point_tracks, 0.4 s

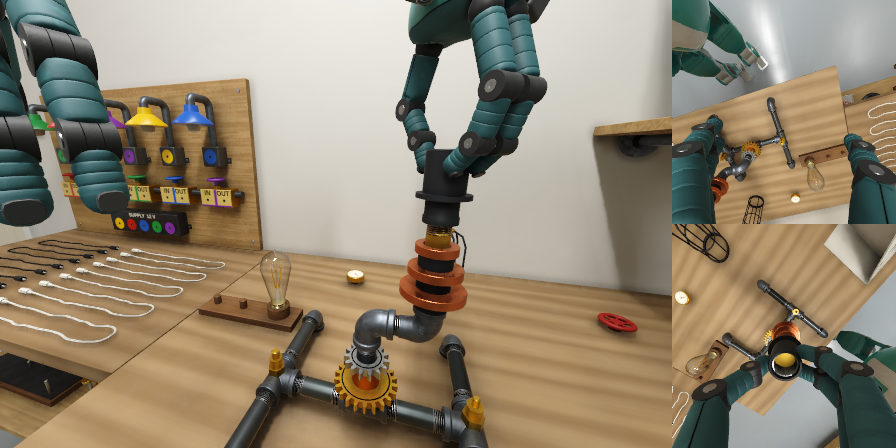R 91 -57 211, 1 96 27, 41 25 -88, 25, tips 0 -21 145, 12 21 147, -12 20 146. L -163 -29 137, 0 96 28, -81 -16 57, 126, tips 0 76 145, 12 -74 147, -12 -74 147. Base. Head -4 16. Camera 310, 0 -96 -28
0: (463.5, -22.7, 0.178)
1: (425.3, 154.0, 0.230)
2: (468.0, 154.5, 0.191)
3: (0.000, -0.021, 0.145)
4: (0.012, 0.021, 0.147)
5: (-0.012, 0.020, 0.146)
10: (-63.0, -128.2, 0.104)
11: (20.0, 165.8, 0.178)
12: (60.5, 178.5, 0.096)
13: (0.000, 0.076, 0.145)
14: (0.012, -0.074, 0.147)
15: (-0.012, -0.074, 0.147)
base: (0.000, 0.000, 0.000)
head: (-0.070, 0.279)

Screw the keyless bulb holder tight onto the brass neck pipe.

0: (467.0, -22.2, 0.178)
1: (447.5, 154.2, 0.224)
2: (446.9, 154.6, 0.198)
3: (0.000, 0.006, 0.133)
4: (0.012, 0.000, 0.139)
5: (-0.012, 0.002, 0.140)
10: (-61.6, -128.6, 0.104)
11: (20.8, 165.6, 0.178)
12: (61.9, 178.3, 0.095)
13: (0.000, 0.075, 0.146)
14: (0.012, -0.074, 0.146)
